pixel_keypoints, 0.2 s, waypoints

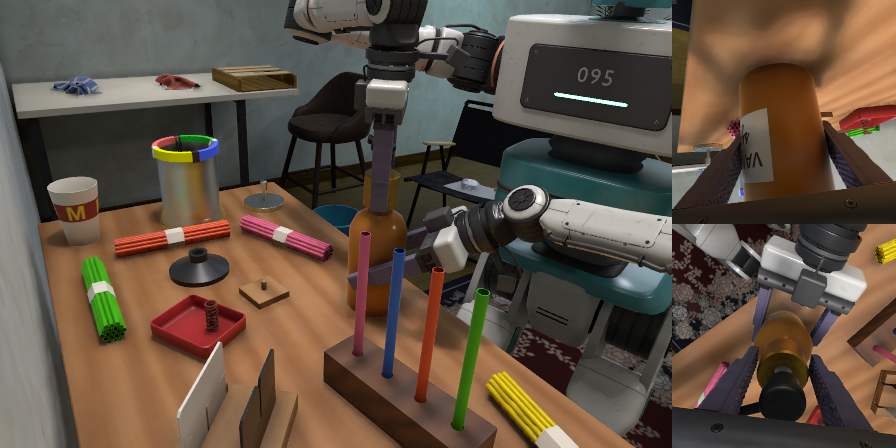R 67 -45 723, -3 90 43, -18 42 -89, 62. L 51 66 784, -80 31 51, -38 39 -84, 86. Base. Camera 463, 3 -90 -43

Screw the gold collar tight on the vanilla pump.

R550331500544441489545465512 L599528500520582506540541495 B500500500
